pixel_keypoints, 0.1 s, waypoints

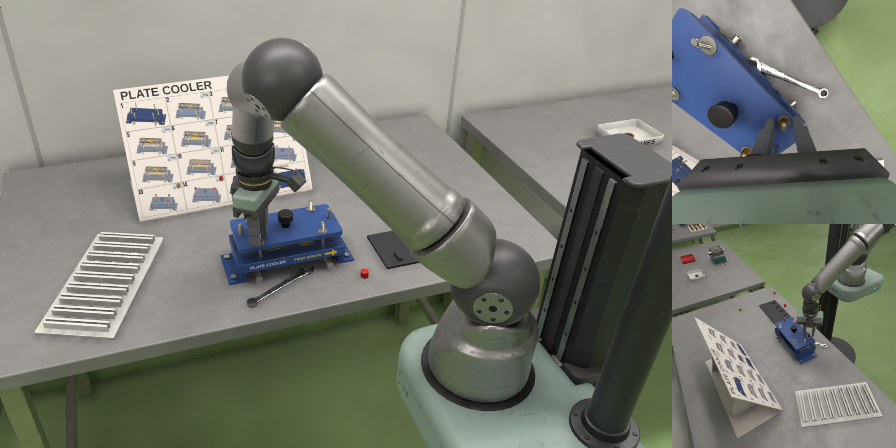R -152 22 1278, -2 82 57, -31 54 -78, 26. Camera 856, 2 -82 -57

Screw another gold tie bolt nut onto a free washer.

R446395508449465509447484508
